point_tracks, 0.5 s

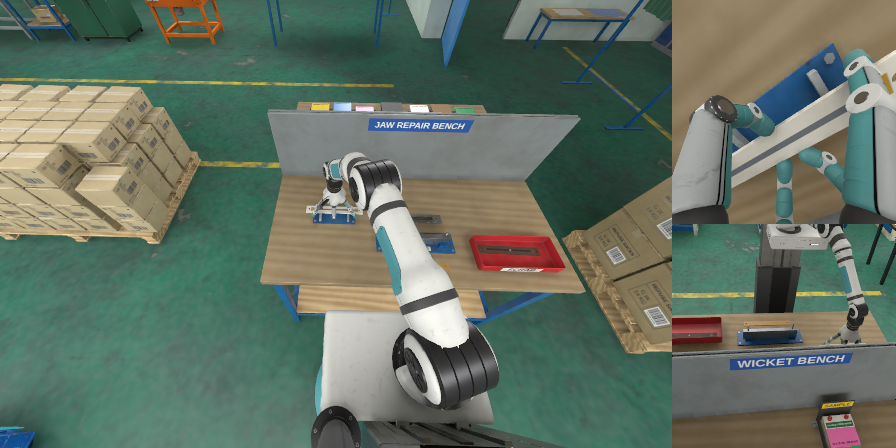R -7 -65 1130, 0 56 83, 3 -83 56, 36, tips 0 -29 133, 94 -32 142, 14 20 132, -14 20 132, -95 -32 143. Base. Camera 943, 0 -56 -83
0: (333.3, 192.0, 1.030)
1: (333.2, 213.9, 1.114)
2: (333.7, 204.3, 1.146)
3: (0.000, -0.029, 0.133)
4: (0.094, -0.032, 0.142)
5: (0.014, 0.020, 0.132)
6: (-0.014, 0.020, 0.132)
7: (-0.095, -0.032, 0.143)
base: (0.000, 0.000, 0.000)

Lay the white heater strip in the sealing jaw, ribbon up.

0: (353.8, 187.6, 0.959)
1: (352.1, 210.1, 1.047)
2: (352.0, 202.5, 1.070)
3: (0.000, -0.023, 0.130)
4: (0.091, -0.029, 0.145)
5: (0.012, 0.015, 0.129)
6: (-0.012, 0.016, 0.130)
7: (-0.094, -0.030, 0.144)
